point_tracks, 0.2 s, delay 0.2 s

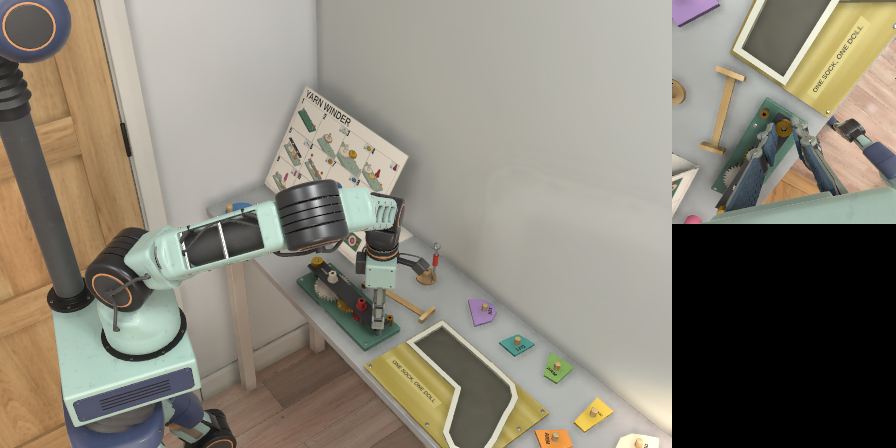R 91 194 1506, 0 77 63, -9 63 -77, 25. Base. Camera 1176, 0 -77 -63
0: (379.8, 272.7, 1.430)
1: (378.0, 306.0, 1.523)
2: (376.9, 321.3, 1.489)
base: (0.000, 0.000, 0.000)

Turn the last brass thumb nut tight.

0: (379.9, 272.6, 1.430)
1: (385.0, 305.3, 1.525)
2: (369.7, 321.3, 1.489)
